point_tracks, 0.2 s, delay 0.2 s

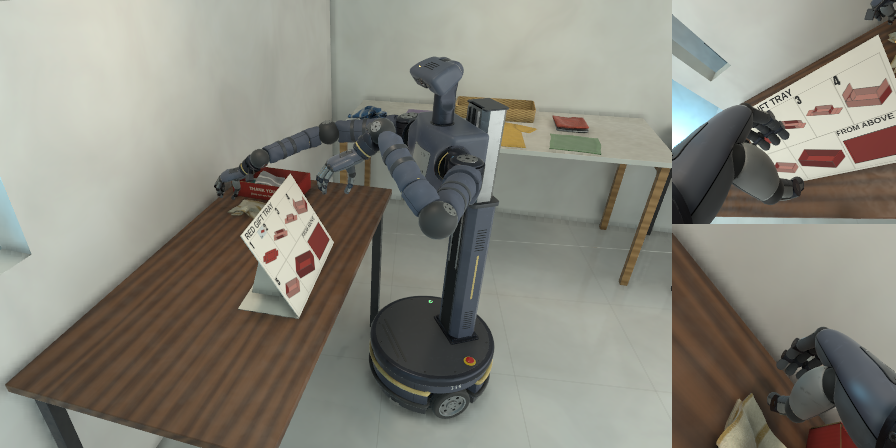R -435 -114 1878, -23 74 63, -97 -19 -12, 31, tips 15 24 125, 21 70 125, 4 70 125, -13 70 122, -28 73 110. L -1 -106 1398, -12 86 49, 99 10 8, 52, tips 15 -13 124, 21 -80 125, 4 -80 125, -13 -80 122, -28 -82 110. Base. Camera 1703, -1 -87 -50
0: (228.9, 170.1, 1.802)
1: (232.7, 195.9, 1.881)
2: (220.0, 193.3, 1.875)
3: (0.015, 0.024, 0.125)
4: (0.021, 0.070, 0.125)
5: (0.004, 0.070, 0.125)
6: (-0.013, 0.070, 0.122)
7: (-0.028, 0.073, 0.110)
10: (340.0, 149.5, 1.339)
11: (346.7, 188.5, 1.401)
12: (322.9, 186.0, 1.395)
13: (0.015, -0.013, 0.124)
14: (0.021, -0.080, 0.125)
15: (0.004, -0.080, 0.125)
16: (-0.013, -0.080, 0.122)
17: (-0.028, -0.082, 0.110)
base: (0.000, 0.000, 0.000)

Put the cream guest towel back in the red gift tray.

0: (230.6, 170.1, 1.803)
1: (236.2, 195.9, 1.882)
2: (222.2, 192.9, 1.879)
3: (0.015, 0.020, 0.125)
4: (0.021, 0.073, 0.125)
5: (0.004, 0.073, 0.125)
6: (-0.013, 0.074, 0.122)
7: (-0.028, 0.076, 0.110)
10: (340.0, 149.5, 1.339)
11: (346.7, 188.6, 1.401)
12: (322.8, 186.1, 1.395)
14: (0.021, -0.079, 0.125)
16: (-0.013, -0.079, 0.122)
17: (-0.028, -0.082, 0.109)
